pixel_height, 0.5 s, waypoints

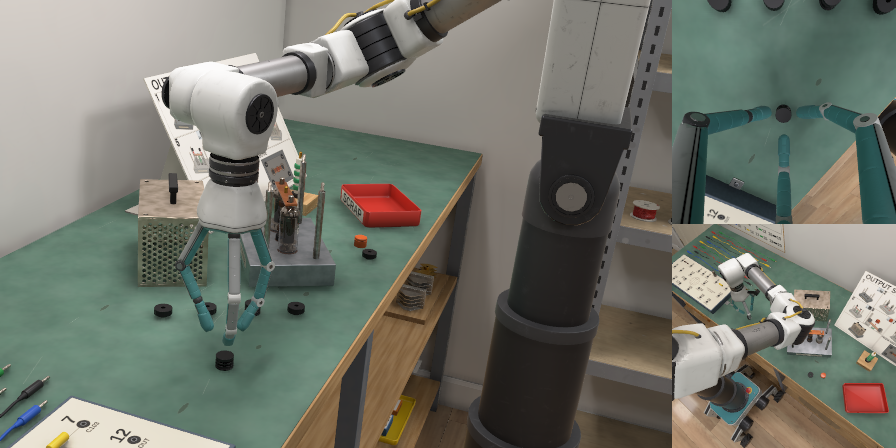R -96 505 911, 0 100 0, 96 0 -29, 36, tips 0 -24 199, 21 12 199, -21 12 199. Base. Camera 560, 3 36 93, 100 -9 0

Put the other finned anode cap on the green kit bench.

R222351020500504500499t500500500i499499500m500500500 B500500500
